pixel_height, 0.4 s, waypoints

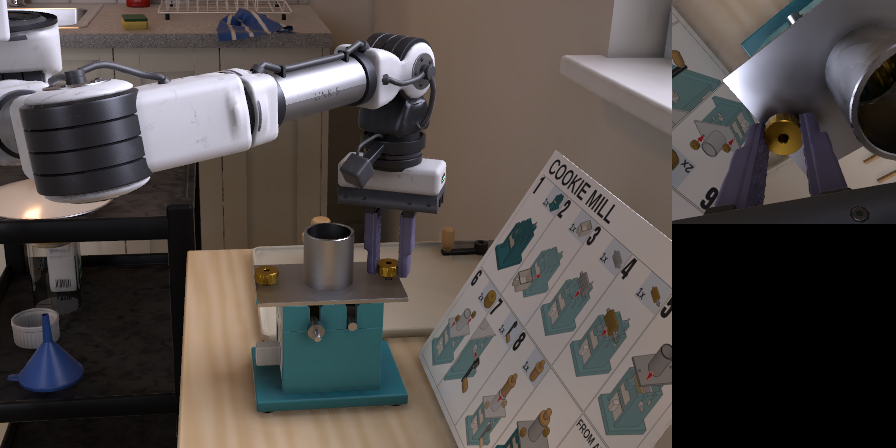R 68 405 954, 1 100 0, -96 1 28, 24. Base. Camera 554, 1 35 94, 100 -2 0

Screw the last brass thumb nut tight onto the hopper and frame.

R386267144500600501476 B500500500
